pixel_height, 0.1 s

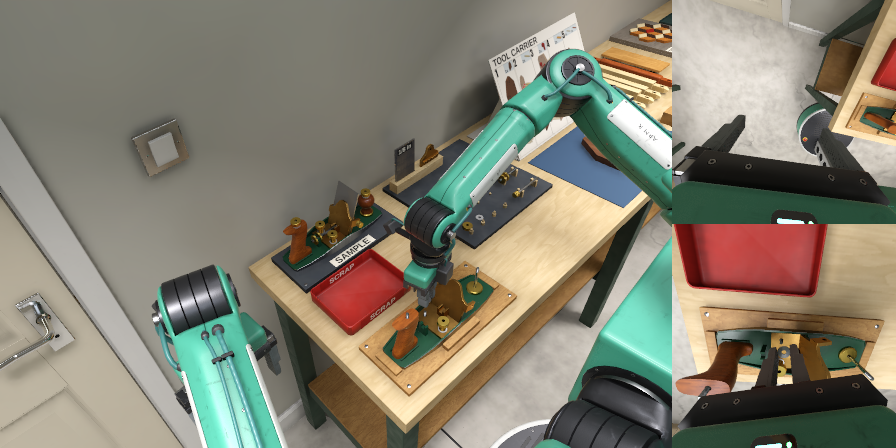R 116 811 626, 1 100 0, 58 -1 82, 18. L -189 635 336, 0 100 0, 72 0 70, 110. Base. Camera 894, -6 69 73, 100 9 0

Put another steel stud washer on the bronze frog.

R425303062499499501483 L240393259500500500500 B500500500
